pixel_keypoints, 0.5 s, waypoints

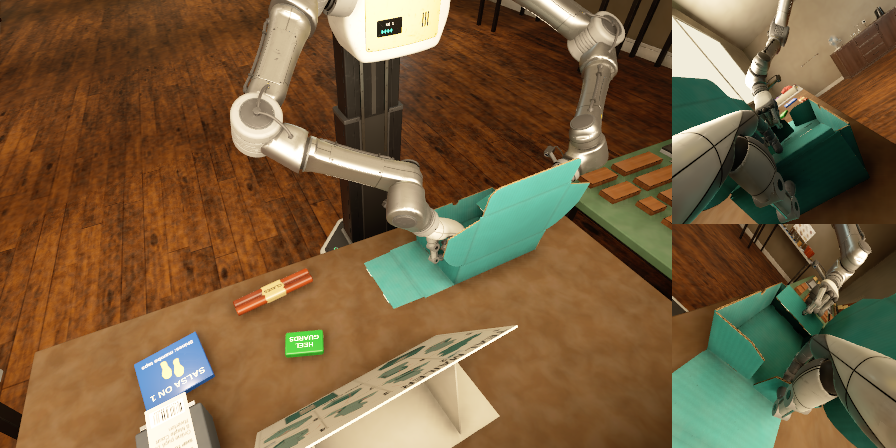R 265 84 948, 15 81 57, 91 -34 25, 0, tips 19 43 122, 20 57 123, 7 47 70, -11 45 62. L 466 -24 1018, -32 80 50, 83 -1 55, 28, tips 15 -20 122, 16 -81 124, 7 -47 80, -11 -43 71. Base. Camera 1595, -8 -71 -70

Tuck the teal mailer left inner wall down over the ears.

R608491503602553503612547505t502522489i505479486m500501498r500501499 L716411517687472499680465487t500502501i500499500m500500500r500500500 B500500500
